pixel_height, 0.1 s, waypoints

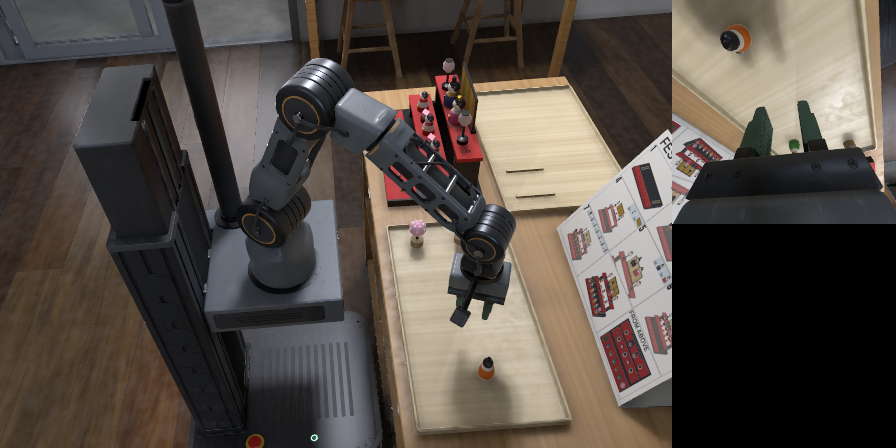R 196 865 628, -1 100 1, -96 -1 30, 34. Base. Camera 962, -4 72 70, 100 6 0

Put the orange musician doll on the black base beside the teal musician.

R484330096499522499500 B500500500
